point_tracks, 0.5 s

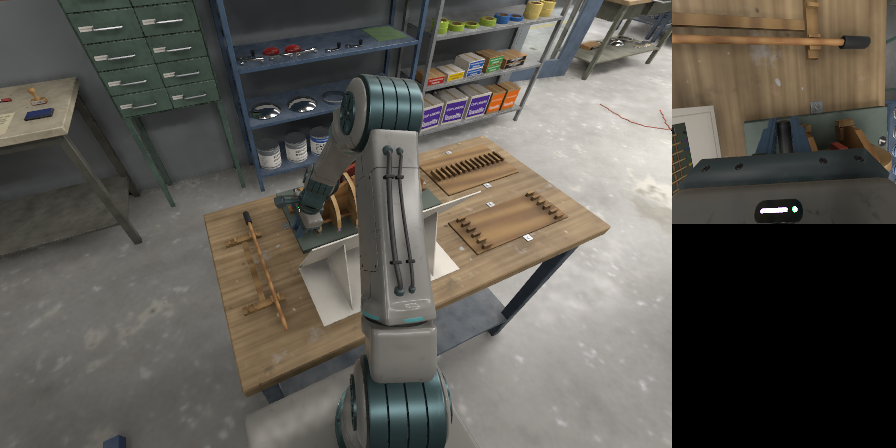R -114 19 934, -34 57 75, -40 -81 43, 18. Base. Camera 1609, 0 -67 -74
0: (307.9, 204.8, 0.844)
1: (299.1, 234.6, 0.926)
2: (294.6, 224.1, 0.942)
base: (0.000, 0.000, 0.000)

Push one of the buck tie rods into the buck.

0: (312.6, 203.4, 0.848)
1: (302.4, 230.6, 0.934)
2: (300.1, 225.2, 0.943)
